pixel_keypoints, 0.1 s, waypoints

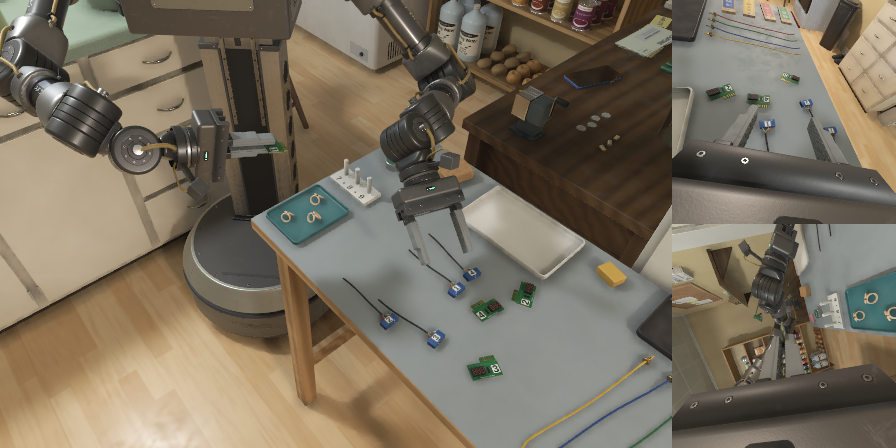R -117 -135 882, 89 -12 44, -22 74 64, 6. L 185 47 894, 29 94 -16, -93 24 -27, 70. Camera 1572, -1 -68 -73

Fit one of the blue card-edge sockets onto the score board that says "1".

R358385500431371502429386498 L584477497601587505637550519
